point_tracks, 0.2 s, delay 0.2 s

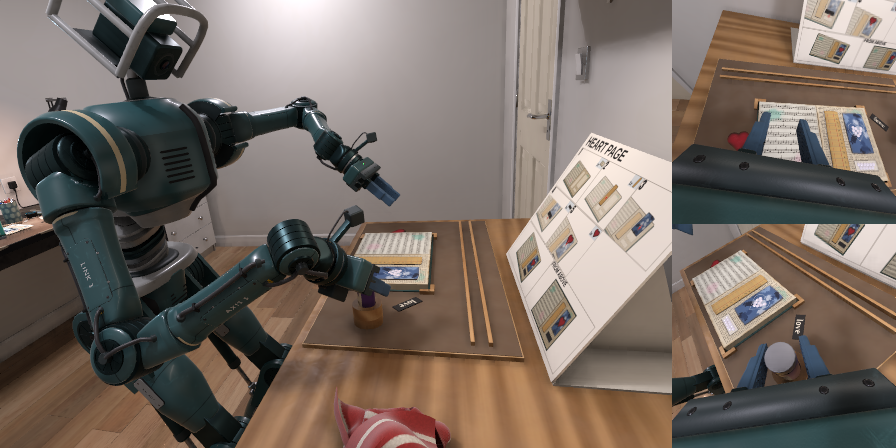R 62 108 695, 58 36 73, 74 14 -66, 42. L 138 -65 988, 76 65 -11, -41 34 -85, 38. Base. Camera 399, -11 -94 -32
0: (330.3, 264.9, 0.608)
1: (356.9, 280.4, 0.716)
2: (385.2, 289.0, 0.675)
10: (353.9, 166.3, 1.001)
11: (387.2, 200.1, 0.964)
12: (393.9, 193.6, 1.013)
base: (0.000, 0.000, 0.000)

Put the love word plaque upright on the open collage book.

0: (328.1, 263.0, 0.603)
1: (354.3, 278.7, 0.712)
2: (384.5, 287.8, 0.669)
10: (353.8, 166.9, 0.994)
11: (385.2, 202.8, 0.945)
12: (395.6, 193.1, 1.015)
